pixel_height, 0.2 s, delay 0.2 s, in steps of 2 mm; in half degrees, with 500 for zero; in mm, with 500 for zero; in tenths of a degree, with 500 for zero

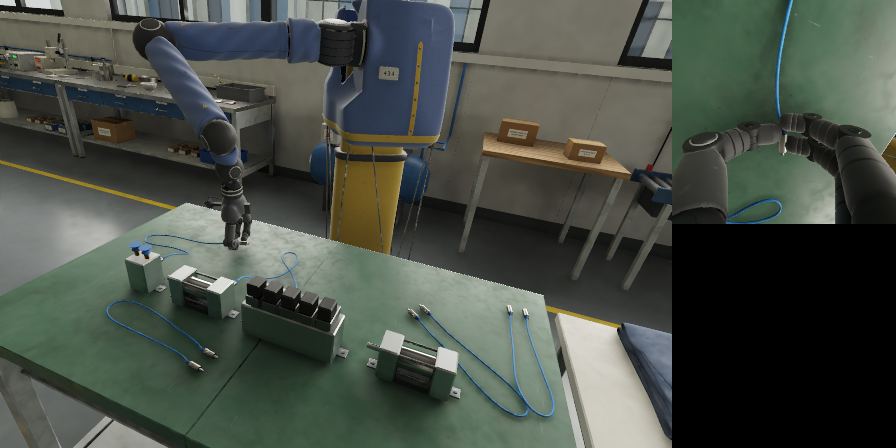R -267 605 998, 2 99 12, 11 -12 99, 0, tips 0 -14 158, 15 3 159, -15 12 160. Base. Camera 1473, 3 46 89, 100 -8 0

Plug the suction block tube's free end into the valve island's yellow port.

R247234462482540505500t500520487i500484489m500481490 B500500500
